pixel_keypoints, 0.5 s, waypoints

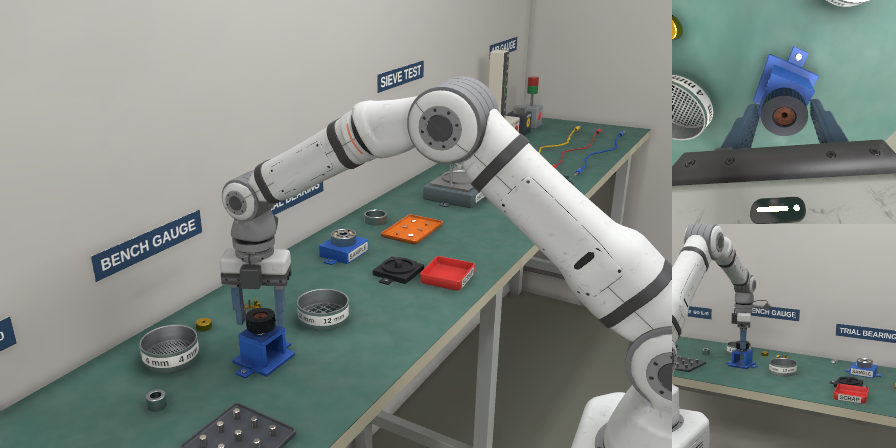R -131 161 1171, 3 93 38, 99 2 -13, 59. Camera 675, -3 -92 -38

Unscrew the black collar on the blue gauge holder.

R419545500420623525428655474
